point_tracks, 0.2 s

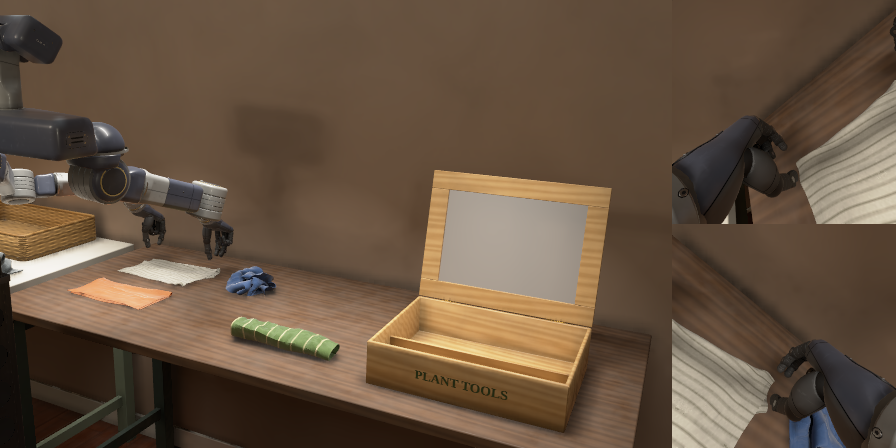R -381 94 2185, -5 98 21, 42 -17 89, 33, tips 15 23 124, 24 71 125, 6 71 125, -10 40 66, -21 39 60. L -599 61 2291, -4 98 21, -49 16 -85, 20, tips 15 -22 124, 16 -71 125, 6 -44 74, -10 -40 66, -21 -39 59. Base. Camera 1538, 2 -97 -25
0: (213.8, 215.4, 2.159)
1: (208.5, 254.7, 2.161)
2: (218.3, 251.1, 2.208)
3: (0.015, 0.023, 0.124)
4: (0.024, 0.071, 0.125)
5: (0.006, 0.071, 0.125)
6: (-0.010, 0.040, 0.066)
7: (-0.021, 0.039, 0.060)
10: (152.4, 205.6, 2.266)
11: (148.4, 242.6, 2.273)
12: (157.2, 240.3, 2.308)
13: (0.015, -0.022, 0.124)
14: (0.016, -0.071, 0.125)
15: (0.006, -0.044, 0.074)
16: (-0.010, -0.040, 0.066)
17: (-0.021, -0.039, 0.059)
base: (0.000, 0.000, 0.000)

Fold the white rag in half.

0: (214.7, 211.9, 2.136)
1: (209.6, 251.7, 2.137)
2: (217.5, 247.8, 2.187)
4: (0.023, 0.071, 0.125)
7: (-0.022, 0.039, 0.060)
10: (147.4, 201.3, 2.251)
11: (143.5, 238.5, 2.261)
12: (153.6, 236.5, 2.292)
14: (0.015, -0.071, 0.125)
15: (0.006, -0.045, 0.073)
